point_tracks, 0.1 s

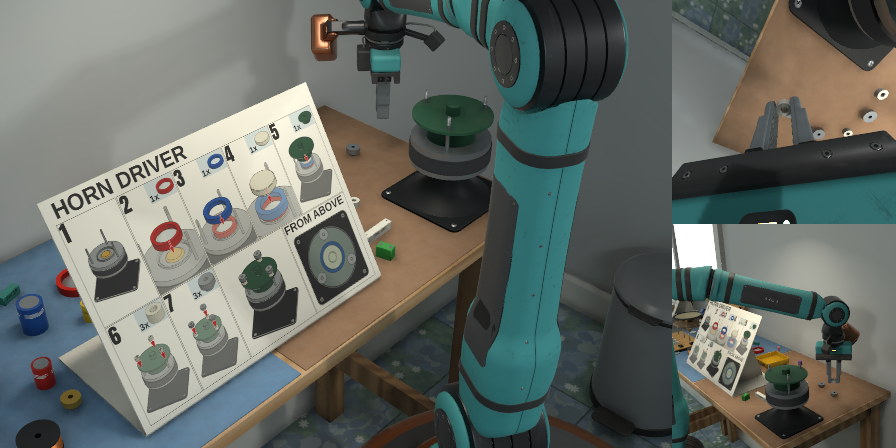R 81 -201 1542, 0 82 57, 3 57 -82, 16. Base. Camera 818, 0 -82 -58
0: (383.3, 42.4, 1.473)
1: (380.7, 102.4, 1.557)
2: (382.2, 112.1, 1.527)
base: (0.000, 0.000, 0.000)

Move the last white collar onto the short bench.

0: (382.2, 78.5, 1.511)
1: (379.7, 135.9, 1.592)
2: (380.8, 144.0, 1.568)
